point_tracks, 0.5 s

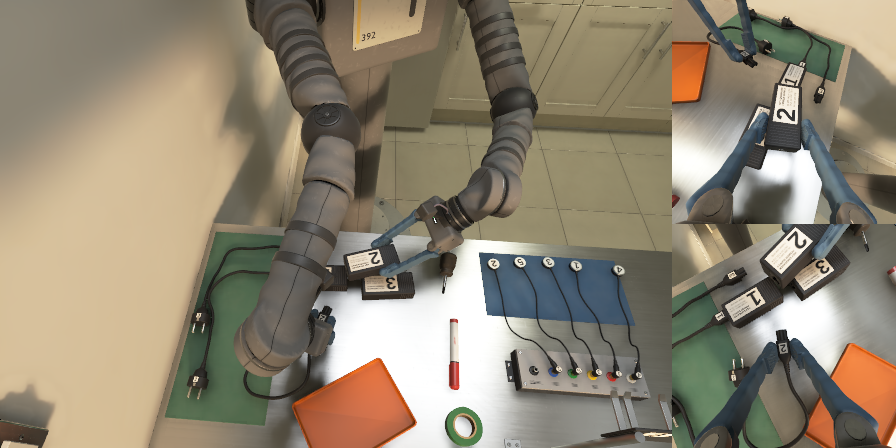R -30 186 776, 22 15 96, 91 32 -26, 20. L 100 70 846, -72 51 48, -21 -81 54, 49. Camera 814, 0 -54 -84
0: (300.5, 326.8, 0.661)
1: (310.0, 316.7, 0.781)
2: (328.7, 324.7, 0.771)
10: (431.5, 227.6, 0.788)
11: (378.9, 242.6, 0.864)
12: (388.1, 271.1, 0.827)

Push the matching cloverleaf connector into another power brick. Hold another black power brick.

0: (291.3, 331.3, 0.658)
1: (319.4, 327.2, 0.769)
2: (326.5, 335.0, 0.760)
10: (416.9, 238.5, 0.768)
11: (369.2, 271.7, 0.824)
12: (387.4, 293.6, 0.795)
